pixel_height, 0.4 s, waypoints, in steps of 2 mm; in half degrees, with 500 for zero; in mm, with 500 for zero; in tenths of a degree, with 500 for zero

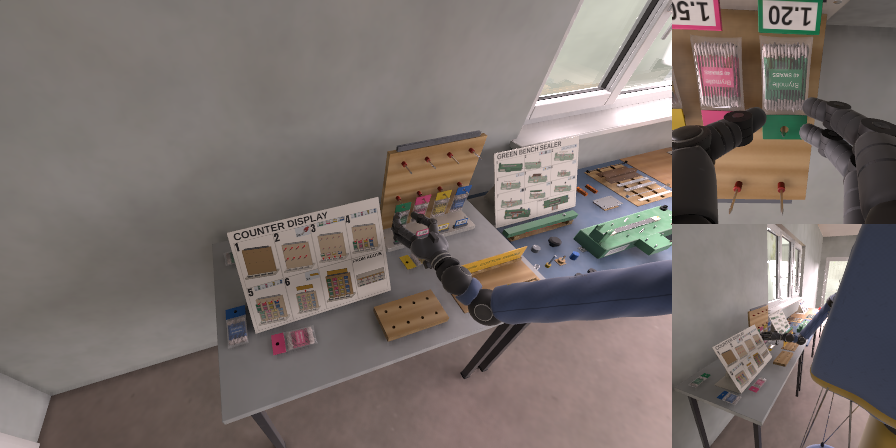R 229 680 709, -33 5 94, -94 -3 -33, 36, tips 0 -30 176, 15 29 178, -15 29 178. Base. Camera 1596, 0 70 71, 100 0 0

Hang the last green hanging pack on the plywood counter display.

R407211473505500500492t500504499i500495500m500496500 B500500500
